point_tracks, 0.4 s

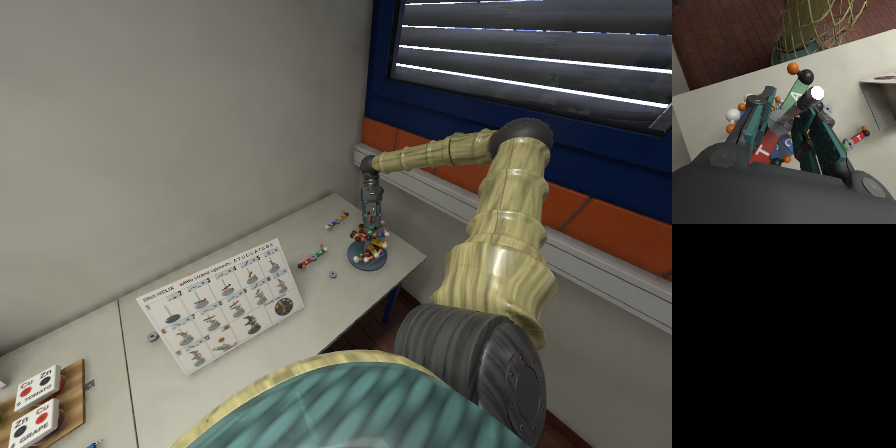R 147 -5 922, 2 100 6, -100 3 -2, 32. Base. Head -42 43. Camera 840, 0 -73 -68
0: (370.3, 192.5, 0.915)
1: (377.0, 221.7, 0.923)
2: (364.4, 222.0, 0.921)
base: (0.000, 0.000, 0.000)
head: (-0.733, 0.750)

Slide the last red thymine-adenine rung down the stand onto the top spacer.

0: (370.0, 193.4, 0.918)
1: (375.6, 222.5, 0.926)
2: (365.2, 222.8, 0.925)
